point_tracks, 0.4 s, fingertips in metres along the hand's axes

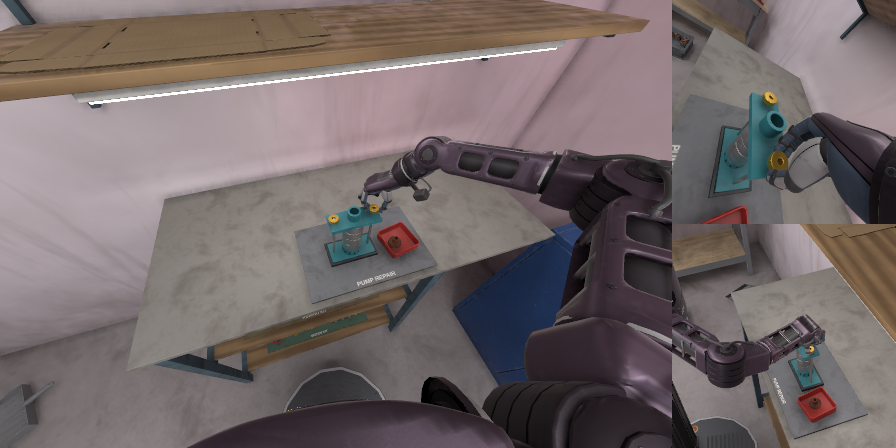R 99 -44 591, 0 62 78, -96 -23 18, 22, tips 13 19 105, 20 53 106, 5 55 105, -8 34 55, -18 33 50. Base. Head -7 52. Camera 1529, 0 -62 -78
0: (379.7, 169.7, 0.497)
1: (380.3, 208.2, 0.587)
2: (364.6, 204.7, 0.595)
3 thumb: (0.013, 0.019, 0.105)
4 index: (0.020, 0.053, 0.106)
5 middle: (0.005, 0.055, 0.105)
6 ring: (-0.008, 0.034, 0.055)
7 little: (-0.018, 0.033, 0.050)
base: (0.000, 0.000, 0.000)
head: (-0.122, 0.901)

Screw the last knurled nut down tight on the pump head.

0: (379.8, 170.4, 0.498)
1: (376.4, 209.7, 0.586)
2: (369.3, 204.6, 0.597)
3 thumb: (0.014, 0.036, 0.100)
4 index: (0.018, 0.043, 0.103)
5 middle: (0.004, 0.047, 0.102)
6 ring: (-0.008, 0.034, 0.052)
7 little: (-0.017, 0.034, 0.046)
